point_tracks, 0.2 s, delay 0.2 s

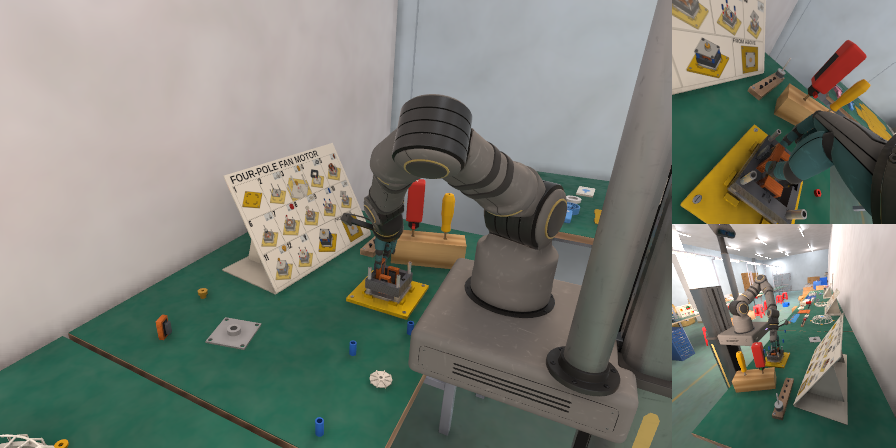R 108 87 1038, -14 88 46, 49 -34 80, 12, tips 14 22 104, 13 55 105, 6 38 53. Base. Camera 577, 1 -92 -40
0: (391.5, 214.7, 0.982)
1: (378.5, 263.1, 1.025)
2: (384.2, 257.5, 1.051)
3: (0.014, 0.022, 0.104)
4: (0.013, 0.055, 0.105)
5: (0.006, 0.038, 0.053)
base: (0.000, 0.000, 0.000)

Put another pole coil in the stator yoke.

0: (391.4, 216.2, 0.984)
1: (379.5, 263.5, 1.031)
2: (383.0, 260.0, 1.047)
3: (0.015, 0.035, 0.101)
4: (0.015, 0.042, 0.101)
